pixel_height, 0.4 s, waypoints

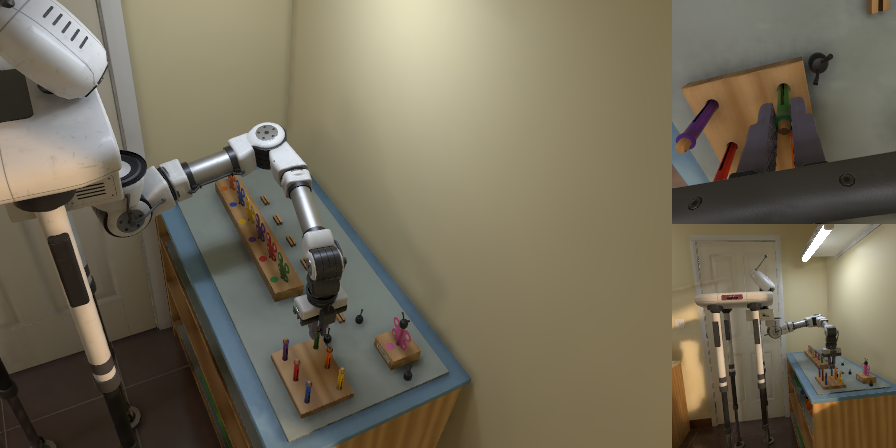R 55 1032 802, 1 100 0, 89 -1 46, 13. Base. Camera 1117, 6 66 75, 100 -9 0

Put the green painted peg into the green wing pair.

R314309137500500500487
